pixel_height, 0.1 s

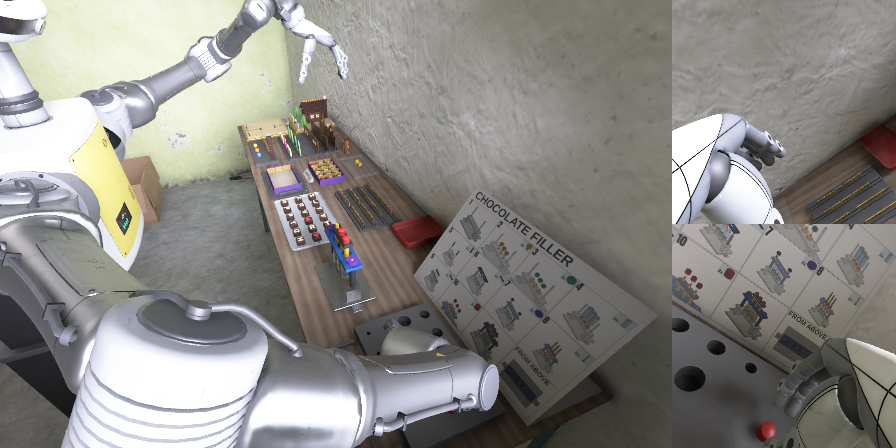R 193 631 292, 0 100 -1, 97 0 23, 29, tips 15 28 134, 26 73 135, 7 73 135, -11 44 71. L -46 225 988, 0 100 0, -94 0 -33, 104, tips 9 10 133, 25 -112 135, 6 -113 135, -11 -113 131. Base. Camera 697, -2 60 80, 100 4 0

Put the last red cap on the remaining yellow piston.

R453400058500500500499t500500500r500500500 L322076473500500500500 B500500500
